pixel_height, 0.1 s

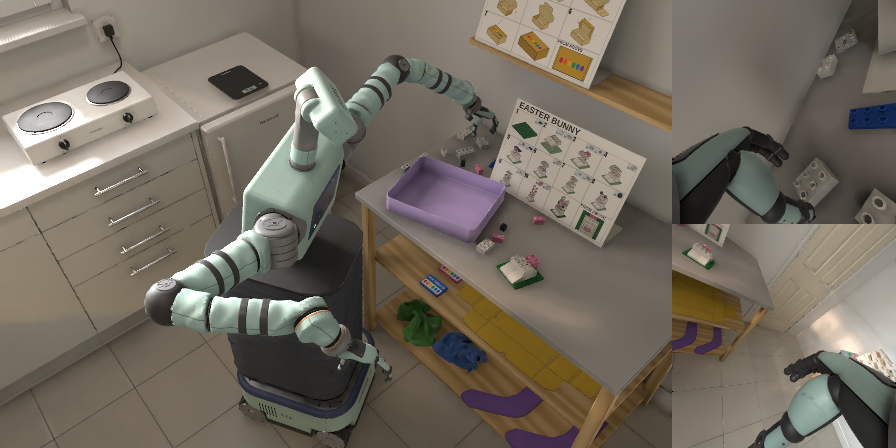R 8 1085 667, 0 100 0, 98 0 -19, 81, tips 13 -10 103, 18 89 104, 3 90 105. L 471 1245 1726, 0 100 1, -97 0 -22, 54, tips 13 -6 105, 18 -72 105, 4 -73 106. Base. Camera 1298, -3 70 72, 100 5 0

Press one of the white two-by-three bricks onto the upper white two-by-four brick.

R363370212500500500500t500500500i500500500m500500500 L483132050500500500501t500500500i500500500m500500500 B500500500
